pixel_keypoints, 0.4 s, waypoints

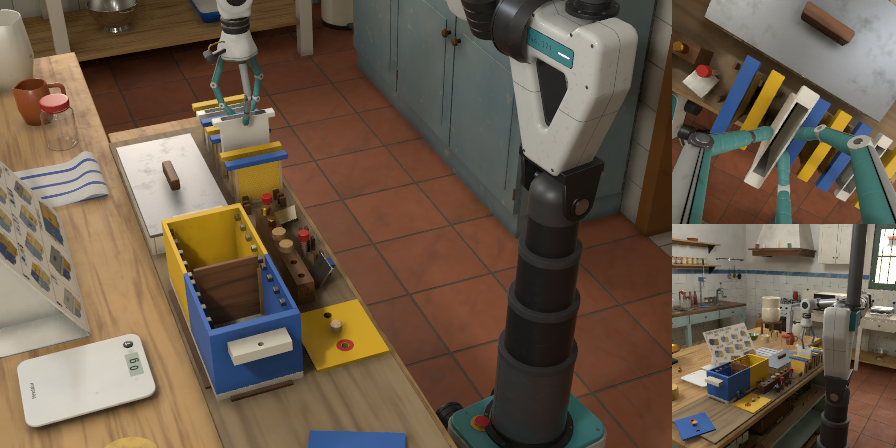R -205 -238 2146, 2 82 57, -35 -53 77, 26, tips 0 -21 201, 15 10 200, -16 9 200. Base. Camera 1212, -2 -82 -57

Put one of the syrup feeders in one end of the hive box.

R390230463397312467392302462t500508498i497495499m504494498 B500500500
